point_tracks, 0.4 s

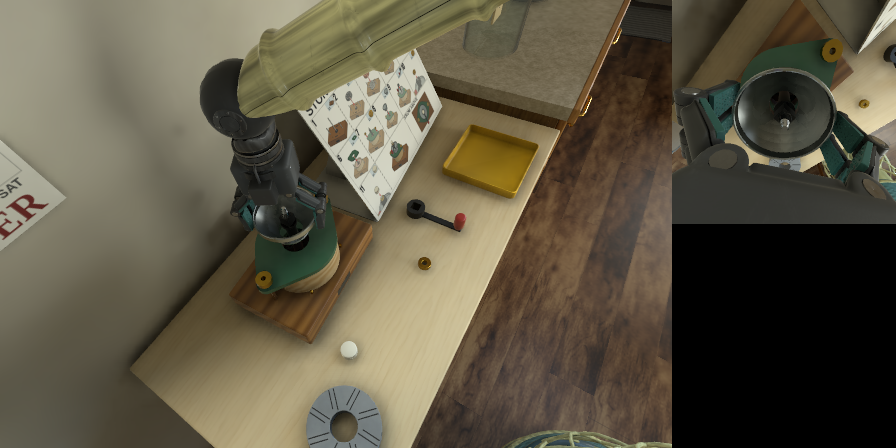R -83 -12 608, 12 56 82, 99 -3 -12, 106. Camera 675, -12 -57 -82
0: (265.3, 165.7, 0.510)
1: (248.6, 216.8, 0.616)
2: (322.7, 214.5, 0.600)

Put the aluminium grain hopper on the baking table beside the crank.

0: (251.4, 119.1, 0.445)
1: (237.7, 184.8, 0.551)
2: (317.0, 181.5, 0.535)
